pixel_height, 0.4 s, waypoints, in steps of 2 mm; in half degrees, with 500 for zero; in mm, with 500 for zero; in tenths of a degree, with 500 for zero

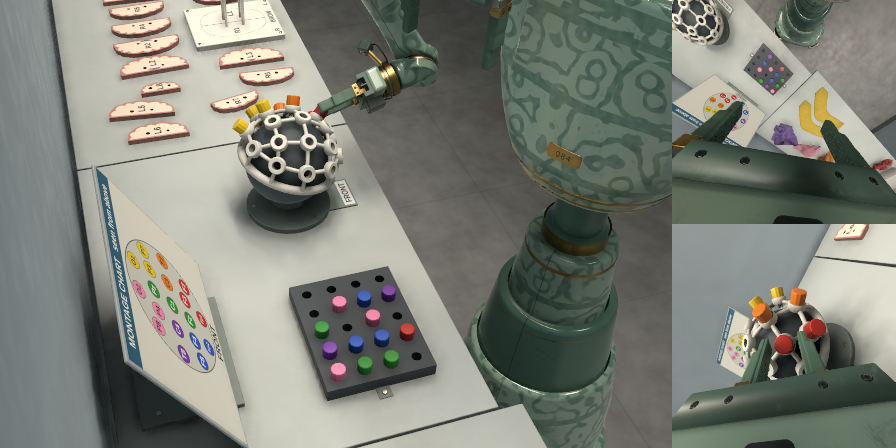R -2 979 1363, -89 26 -37, -5 76 65, 37. L 150 547 910, 0 100 0, 74 0 -67, 110. Base. Camera 1959, 1 69 73, 100 -2 0

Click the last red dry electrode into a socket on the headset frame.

R334097498501500498500 L448038706 B500500500
